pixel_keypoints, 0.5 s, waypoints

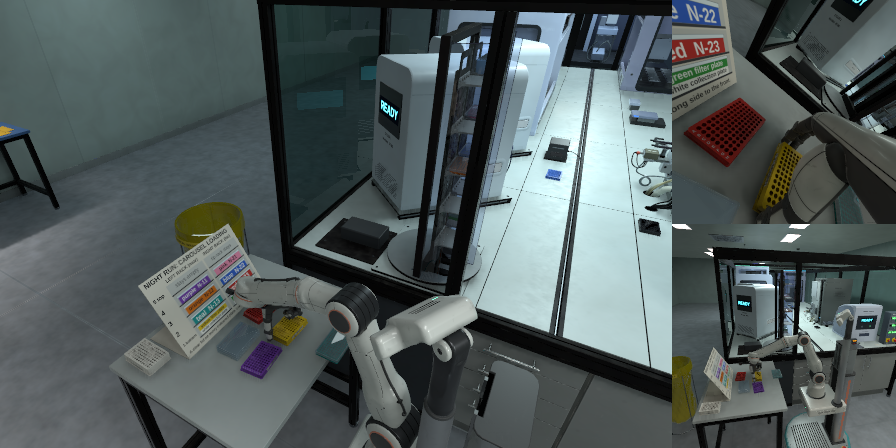R -193 358 1449, 7 86 51, 52 -47 71, 122, tips 22 -6 176, 34 137 178, 9 137 178, -14 57 94, -30 55 85. Base. Camera 1094, -1 -85 -53

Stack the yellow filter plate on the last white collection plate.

R442608500436662504457629496t500516502i500493501m500493500r500500494l501501494 B500500500
